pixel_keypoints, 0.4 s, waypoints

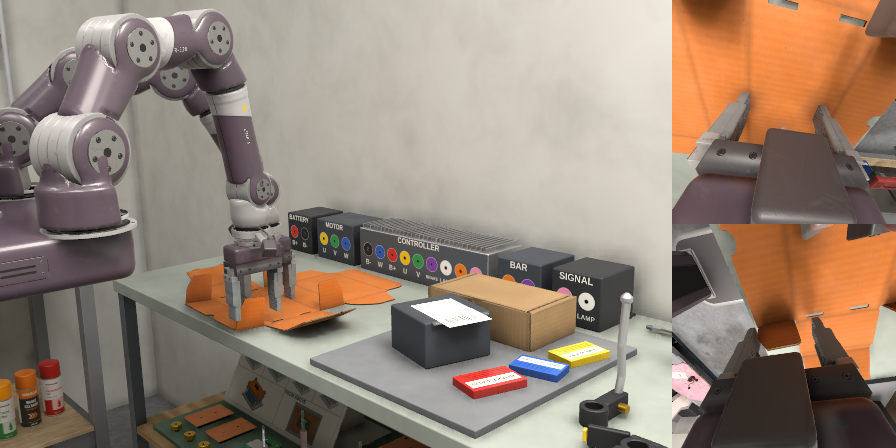R -148 154 1359, 3 98 21, 80 -15 58, 75. L -137 149 1505, 4 98 21, -80 15 -58, 92. Base. Camera 464, -3 -98 -21

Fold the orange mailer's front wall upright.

R419523502401625504443610501 L427531500405627499455607501 B500500500
